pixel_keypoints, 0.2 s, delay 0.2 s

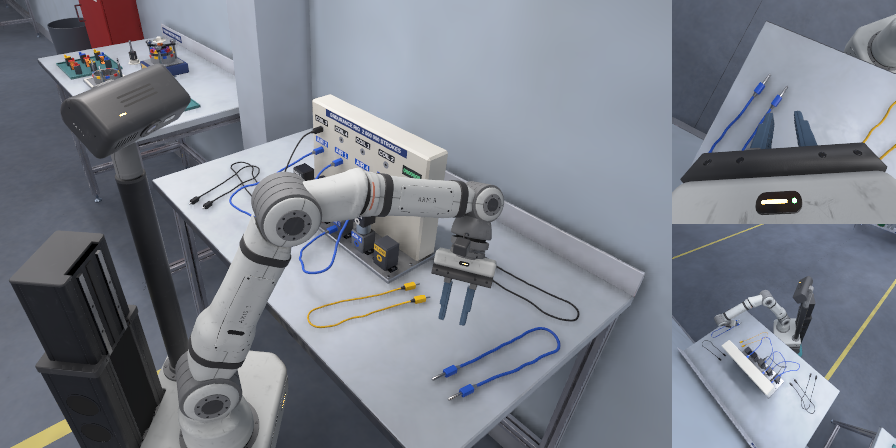R 225 176 963, -19 97 12, -93 -22 30, 29. Base. Camera 811, 0 -81 -58

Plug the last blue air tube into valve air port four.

R663598446645693453624670470
